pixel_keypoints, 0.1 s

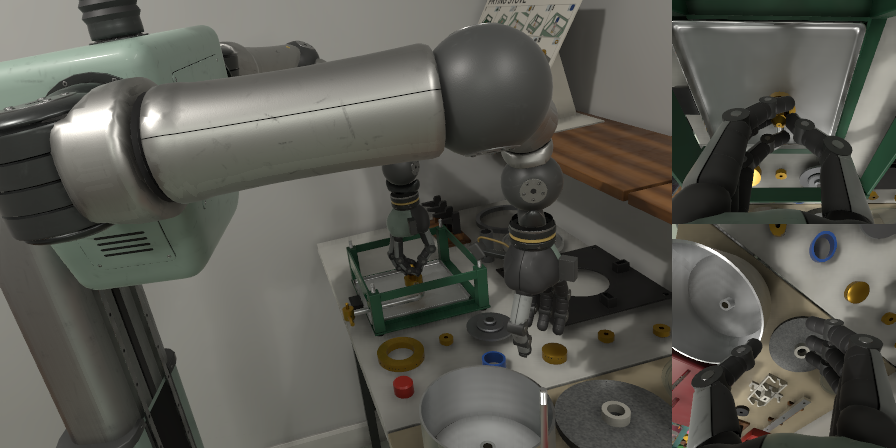R 288 158 784, 15 91 38, 63 -38 67, 49, tips 0 -35 145, 23 32 146, 0 33 146, -23 33 147. L 174 93 1194, 18 91 38, 98 -20 3, 11, tips 0 10 145, 23 2 143, 0 -19 147, -23 2 143. Base. Camera 1448, -17 -91 -38

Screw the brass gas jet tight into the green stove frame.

R694550500686677502703643498t500499500i500500500m500500500r500500500 L569488500579560498571561502t500485492i500499500m500515495r500500500 B500500500
